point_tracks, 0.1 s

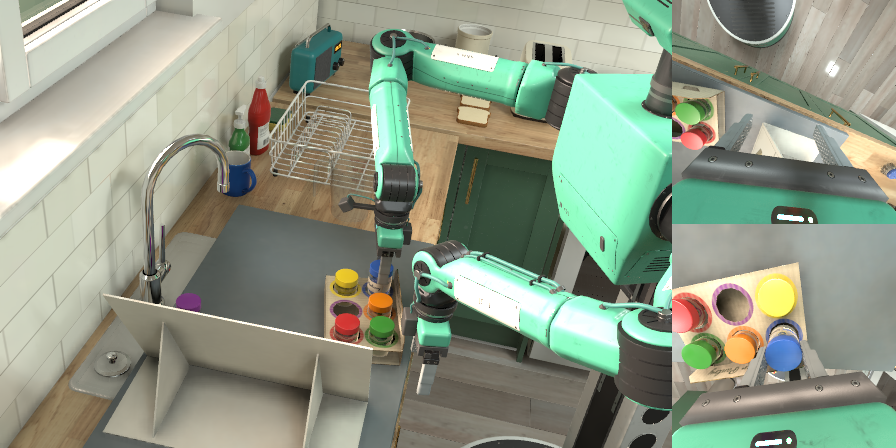R 95 95 1618, -10 83 54, -1 -55 84, 47. L 142 238 1318, -10 83 55, 2 55 -83, 90. Base. Camera 1071, 9 -83 -55
0: (389.1, 220.5, 1.553)
1: (382.1, 279.1, 1.590)
2: (380.2, 259.8, 1.646)
10: (431.9, 310.0, 1.252)
11: (423.4, 389.1, 1.272)
12: (416.4, 342.8, 1.364)
base: (0.000, 0.000, 0.000)

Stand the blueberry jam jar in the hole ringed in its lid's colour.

0: (388.0, 227.0, 1.561)
1: (380.9, 283.5, 1.603)
2: (379.4, 267.2, 1.650)
10: (431.8, 309.7, 1.252)
11: (423.3, 388.8, 1.272)
12: (416.3, 342.6, 1.364)
